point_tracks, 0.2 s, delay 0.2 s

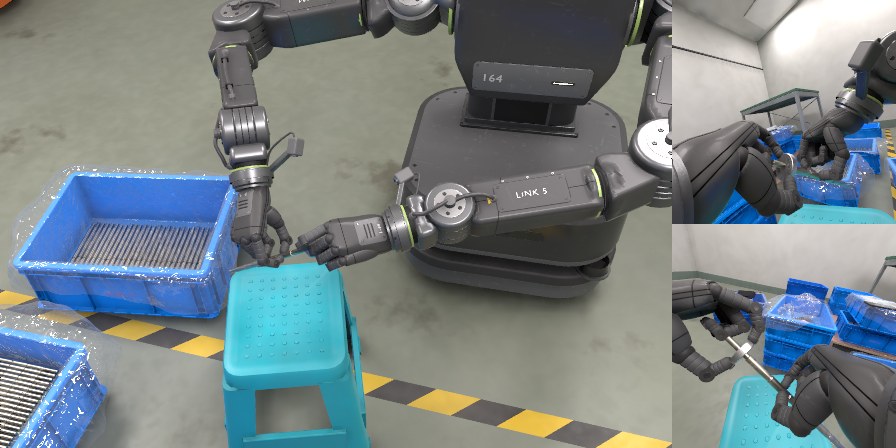R -78 54 950, 50 75 42, -41 64 -65, 0, tips 14 30 90, 16 46 91, 5 37 52, -8 36 47, -18 35 42. L -37 37 905, -70 38 60, 66 4 75, 15, tips 14 -20 91, 14 -57 91, 5 -38 52, -9 -36 47, -18 -35 43. Camera 1061, -5 -73 -68
0: (237.1, 197.0, 0.899)
1: (285.9, 254.8, 0.957)
2: (279.6, 263.8, 0.944)
3: (0.014, 0.030, 0.090)
4: (0.016, 0.046, 0.091)
5: (0.005, 0.037, 0.052)
6: (-0.008, 0.036, 0.047)
7: (-0.018, 0.035, 0.042)
10: (371.1, 216.6, 0.833)
11: (317.3, 249.4, 0.918)
12: (300.4, 249.3, 0.892)
13: (0.014, -0.020, 0.091)
14: (0.014, -0.057, 0.091)
15: (0.005, -0.038, 0.052)
16: (-0.009, -0.036, 0.047)
17: (-0.018, -0.035, 0.043)

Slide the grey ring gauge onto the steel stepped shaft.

0: (237.6, 196.5, 0.898)
1: (286.4, 254.4, 0.956)
2: (280.2, 263.4, 0.943)
3: (0.016, 0.041, 0.086)
4: (0.019, 0.034, 0.082)
7: (-0.018, 0.035, 0.043)
10: (370.2, 217.0, 0.835)
11: (316.8, 249.9, 0.920)
12: (299.3, 249.7, 0.894)
13: (0.014, -0.019, 0.091)
14: (0.014, -0.058, 0.091)
15: (0.005, -0.038, 0.053)
16: (-0.009, -0.036, 0.046)
